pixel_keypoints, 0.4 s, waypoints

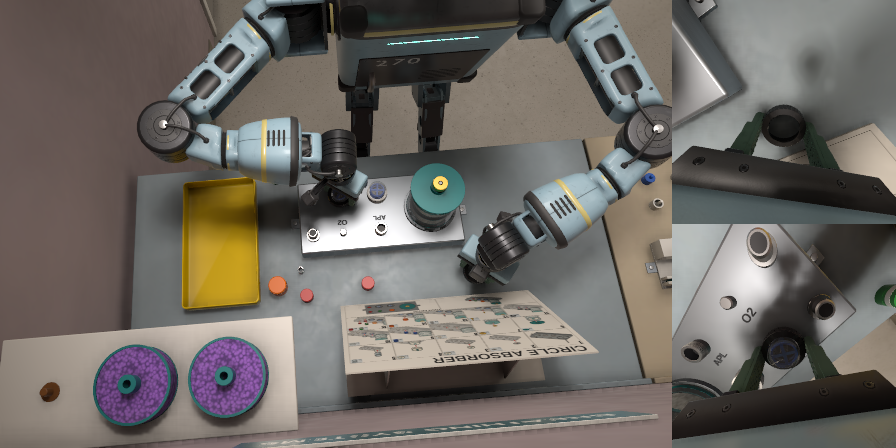R 10 -69 1146, 3 31 95, -85 -49 18, 54. L 317 104 1134, 3 31 95, 81 55 -20, 54. Base. Camera 1133, -2 -31 -95

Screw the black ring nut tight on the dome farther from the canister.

R502422500513477495494432504 L653548500652580501626555500 B500500500
